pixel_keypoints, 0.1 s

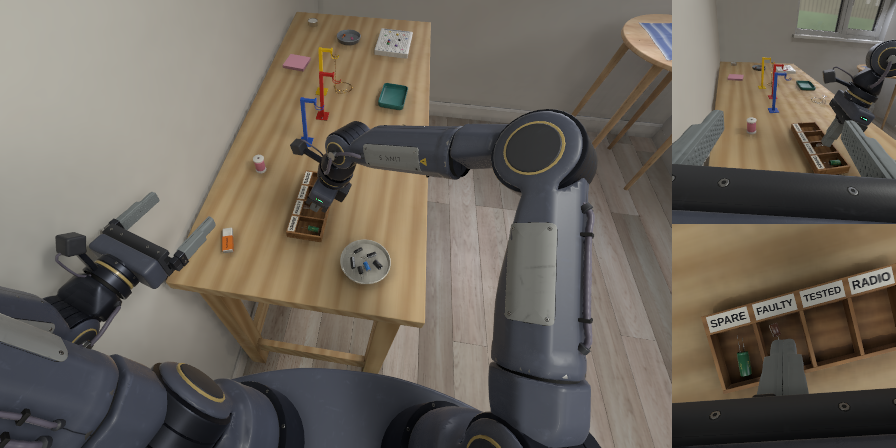R -47 -44 808, -32 43 84, 35 -77 53, 0. L -261 -19 579, 44 -69 57, 90 36 -26, 110. Camera 681, 0 -57 -82

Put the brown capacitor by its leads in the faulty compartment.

R496434520478480517482471517 L286564500374503500313462500
